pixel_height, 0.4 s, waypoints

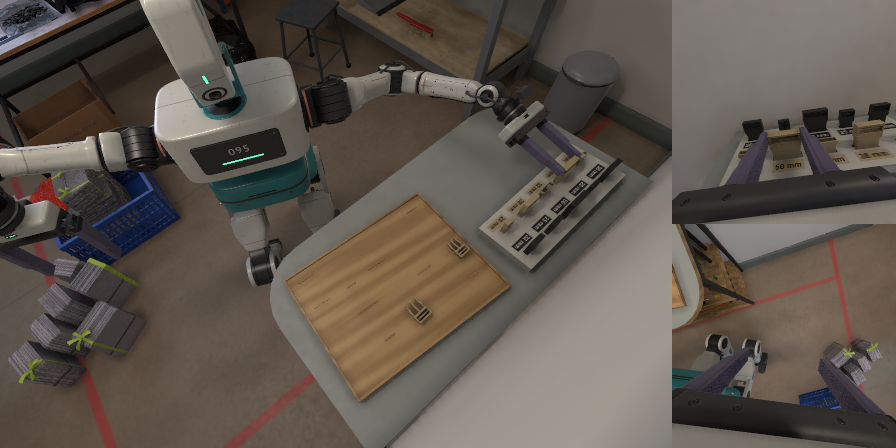R -589 602 289, 0 100 0, -97 0 -23, 128. L 502 756 573, 63 26 -74, -76 0 -65, 57. Base. Camera 833, -9 87 49, 99 11 0

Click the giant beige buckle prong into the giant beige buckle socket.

R081259232500500500500 L566160082501500500490 B500500500
